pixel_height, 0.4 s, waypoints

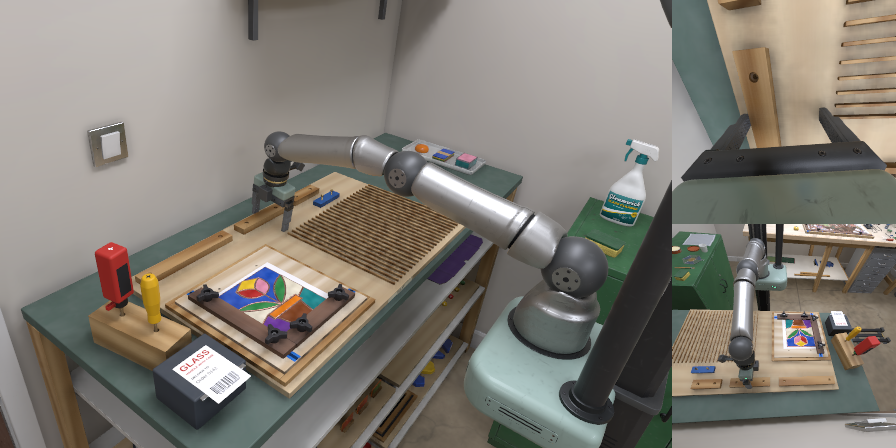R -124 723 1224, -9 99 7, 81 12 -58, 100. Base. Camera 762, 4 51 86, 100 -8 0

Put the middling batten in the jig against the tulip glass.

R270218038499500498446 B500500500
